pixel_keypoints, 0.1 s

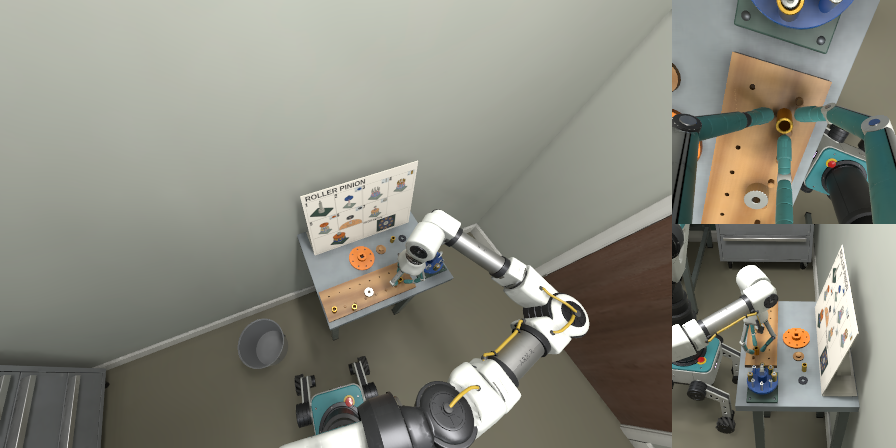R 231 198 907, 0 52 85, 14 85 -51, 25, tips 0 -19 200, 16 10 200, -17 10 200. Base. Camera 1724, 0 -52 -86

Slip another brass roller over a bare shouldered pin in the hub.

R571562499562574496565588503t500505500i496497500m504497500
